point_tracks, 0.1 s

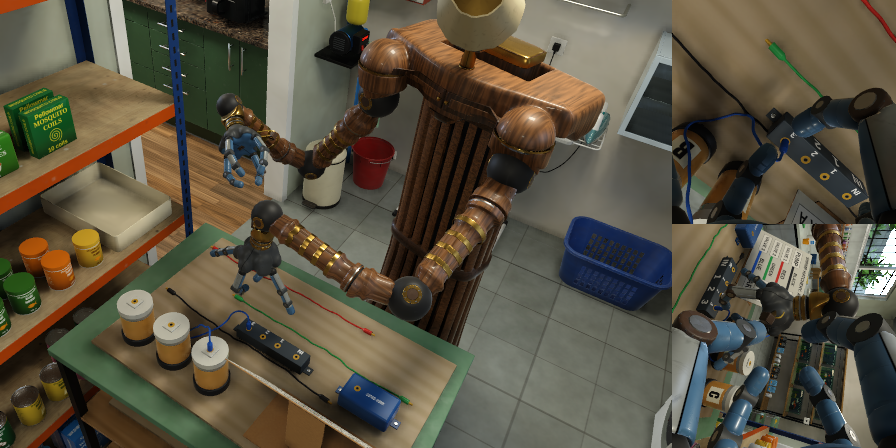R -254 -141 1654, 30 83 -47, -51 -28 -81, 56, tips 0 -38 178, 37 0 179, 0 38 179, -37 0 178. L -247 176 1628, -25 70 67, 55 -47 69, 28, tips 0 24 163, 146 0 158, 0 -23 163, -146 0 157. Base. Camera 1364, 11 -76 -65
0: (239.6, 144.0, 1.711)
1: (256.7, 179.5, 1.685)
2: (240.2, 170.5, 1.624)
3: (0.000, -0.038, 0.178)
4: (0.037, 0.000, 0.179)
5: (0.000, 0.038, 0.179)
6: (-0.037, 0.000, 0.178)
10: (256.2, 256.6, 1.547)
11: (255.0, 279.5, 1.644)
12: (244.2, 288.5, 1.611)
13: (0.000, 0.024, 0.163)
14: (0.146, 0.000, 0.158)
15: (0.000, -0.023, 0.163)
16: (-0.146, 0.000, 0.157)
base: (0.000, 0.000, 0.000)

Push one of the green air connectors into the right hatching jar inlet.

0: (239.4, 144.0, 1.713)
1: (256.9, 179.1, 1.686)
2: (240.5, 170.0, 1.625)
3: (0.000, -0.037, 0.178)
10: (245.3, 248.0, 1.586)
11: (248.5, 272.2, 1.681)
12: (237.8, 281.3, 1.648)
